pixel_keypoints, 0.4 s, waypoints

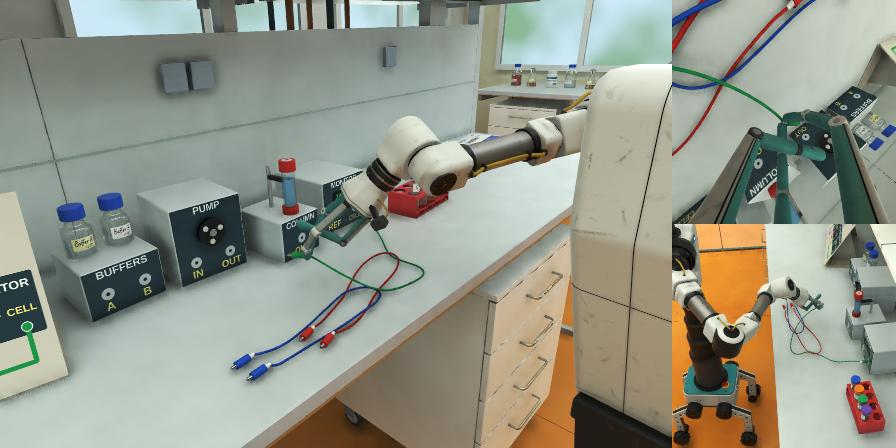R -53 60 896, -63 67 40, -76 -63 -14, 33, tips 0 53 154, 7 1 196, -7 1 196. Camera 476, -4 -92 -38

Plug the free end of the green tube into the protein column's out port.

R520487548497546571483520587t500500500i487497495m514497495
